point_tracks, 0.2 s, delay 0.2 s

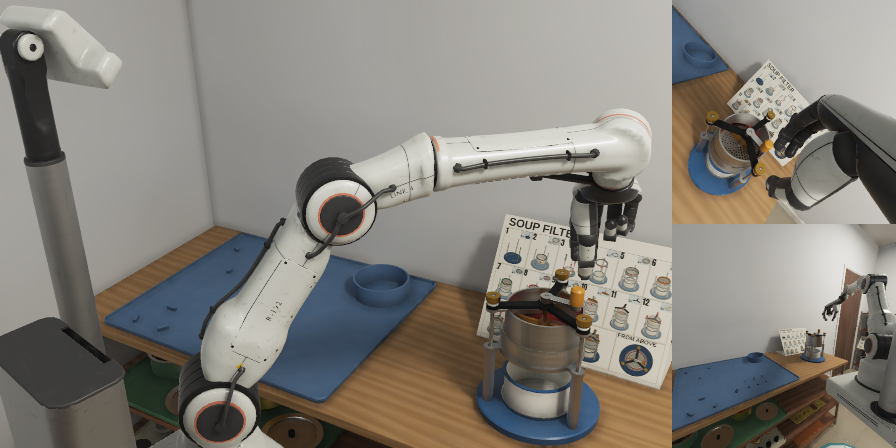R 429 62 1302, 5 90 42, 27 -42 87, 41, tips 21 35 176, 34 97 178, 9 98 178, -14 57 94, -31 55 84. Base. Camera 1036, -4 -90 -42
0: (590.2, 194.7, 1.251)
1: (583.8, 266.9, 1.276)
2: (583.3, 250.7, 1.329)
3: (0.021, 0.035, 0.176)
4: (0.034, 0.097, 0.178)
5: (0.009, 0.098, 0.178)
6: (-0.014, 0.057, 0.094)
7: (-0.031, 0.055, 0.084)
base: (0.000, 0.000, 0.000)

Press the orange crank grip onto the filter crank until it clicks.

0: (592.2, 192.5, 1.229)
1: (585.0, 266.1, 1.253)
2: (584.4, 249.8, 1.306)
5: (0.009, 0.097, 0.178)
7: (-0.030, 0.056, 0.084)
